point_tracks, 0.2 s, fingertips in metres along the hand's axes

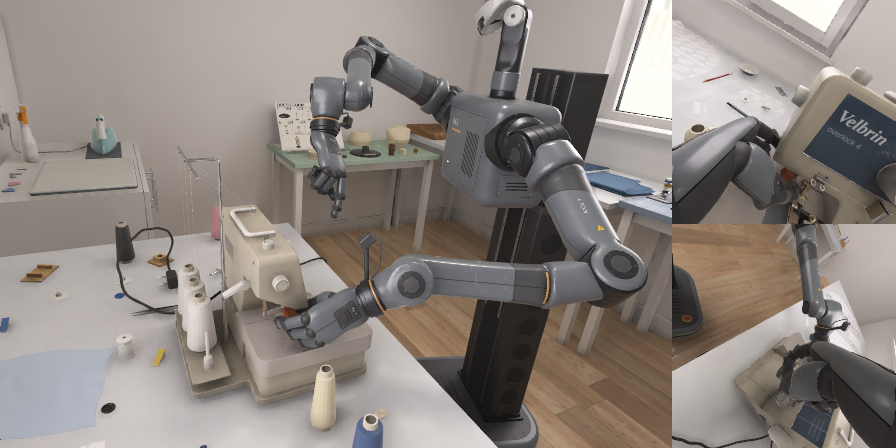R -44 -63 959, -47 79 39, 51 61 -61, 0, tips 35 77 95, 30 110 121, 6 40 65, -13 38 60. L -78 165 767, -69 20 69, 56 -46 69, 18, tips 16 -22 124, 26 -70 125, 6 -44 75, -13 -40 66. Base. Camera 1312, 6 -92 -38
0: (340.8, 148.6, 0.912)
1: (312.9, 192.3, 0.965)
2: (317.2, 197.4, 0.953)
3 thumb: (0.035, 0.077, 0.095)
4 index: (0.030, 0.110, 0.121)
5 middle: (0.006, 0.040, 0.065)
6 ring: (-0.013, 0.038, 0.060)
10: (338.2, 311.9, 0.684)
11: (297.6, 309.3, 0.780)
12: (284.1, 322.4, 0.753)
13 thumb: (0.016, -0.022, 0.124)
14 index: (0.026, -0.070, 0.125)
15 middle: (0.006, -0.044, 0.075)
16 ring: (-0.013, -0.040, 0.066)
base: (0.000, 0.000, 0.000)

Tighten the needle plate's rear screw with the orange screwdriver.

0: (340.8, 148.6, 0.912)
1: (312.9, 192.3, 0.966)
2: (317.2, 197.4, 0.953)
3 thumb: (0.035, 0.077, 0.094)
4 index: (0.029, 0.110, 0.120)
10: (339.9, 311.1, 0.686)
11: (297.3, 309.6, 0.780)
12: (284.9, 322.4, 0.754)
13 thumb: (0.017, -0.024, 0.124)
14 index: (0.026, -0.069, 0.125)
16 ring: (-0.013, -0.041, 0.066)
